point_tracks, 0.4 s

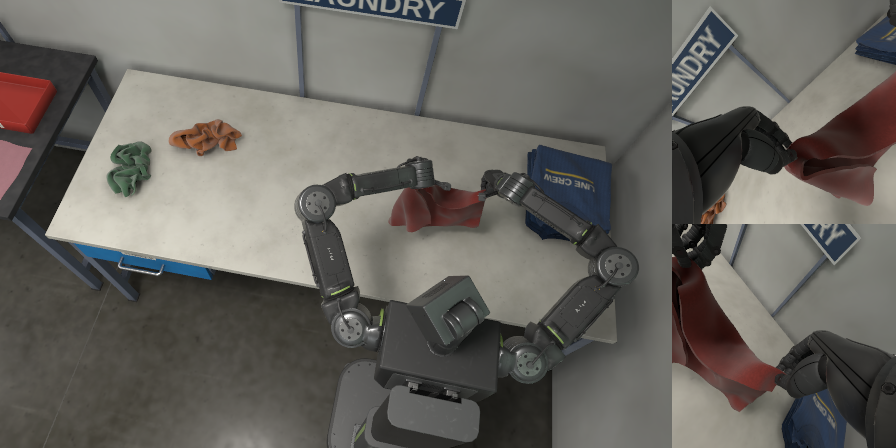R 442 -96 1521, -3 45 89, -6 -89 45, 0, tips 11 37 102, 16 50 105, 3 49 105, -11 43 102, -23 45 92. L 248 -132 1535, -2 45 89, -20 87 -45, 0, tips 16 -35 103, 17 -49 105, 4 -47 105, -10 -42 101, -23 -44 92. Base. Camera 2467, 2 -45 -89
0: (496.6, 168.6, 1.414)
1: (484.9, 193.6, 1.517)
2: (483.6, 187.7, 1.526)
3: (0.011, 0.037, 0.102)
4: (0.016, 0.050, 0.105)
5: (0.003, 0.049, 0.105)
6: (-0.011, 0.043, 0.102)
7: (-0.023, 0.045, 0.092)
10: (425.1, 156.0, 1.428)
11: (417.5, 181.6, 1.531)
12: (418.3, 175.9, 1.540)
13: (0.016, -0.035, 0.103)
14: (0.017, -0.049, 0.105)
15: (0.004, -0.047, 0.105)
16: (-0.010, -0.042, 0.101)
17: (-0.023, -0.044, 0.092)
base: (0.000, 0.000, 0.000)

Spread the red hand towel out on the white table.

0: (494.8, 167.8, 1.416)
1: (483.4, 192.9, 1.518)
2: (482.1, 187.0, 1.527)
3: (0.016, 0.059, 0.091)
4: (0.017, 0.033, 0.098)
5: (0.004, 0.042, 0.102)
10: (423.3, 155.3, 1.430)
11: (416.0, 181.0, 1.533)
12: (416.8, 175.4, 1.542)
13: (0.016, -0.054, 0.094)
14: (0.016, -0.036, 0.100)
15: (0.004, -0.041, 0.103)
17: (-0.023, -0.043, 0.092)
base: (0.000, 0.000, 0.001)
